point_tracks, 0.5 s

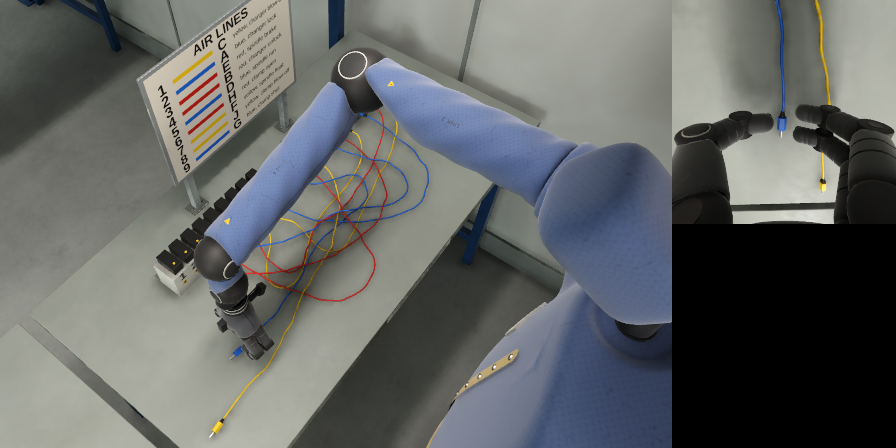R -214 269 1429, 0 56 83, 73 57 -38, 24, tips 0 -24 158, 15 22 160, -15 22 160. Base. Camera 2230, 0 -56 -83
0: (237.2, 315.3, 1.330)
1: (237.5, 331.7, 1.437)
2: (250.1, 343.6, 1.421)
3: (0.000, -0.024, 0.158)
4: (0.015, 0.022, 0.160)
5: (-0.015, 0.022, 0.160)
base: (0.000, 0.000, 0.000)

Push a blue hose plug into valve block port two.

0: (237.1, 324.2, 1.358)
1: (237.6, 339.4, 1.465)
2: (250.0, 351.1, 1.449)
4: (0.015, 0.023, 0.160)
